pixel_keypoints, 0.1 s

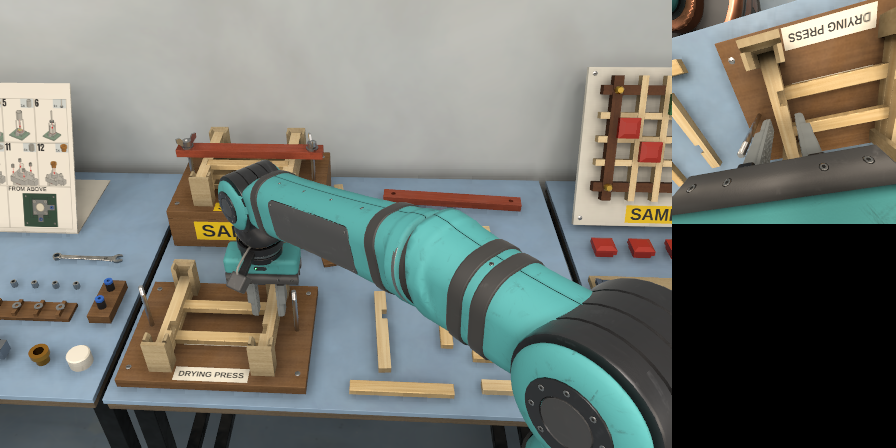R -109 135 1005, 2 78 63, -100 -2 6, 31. Camera 802, -2 -78 -63

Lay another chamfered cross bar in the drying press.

R431494457455583461423584459
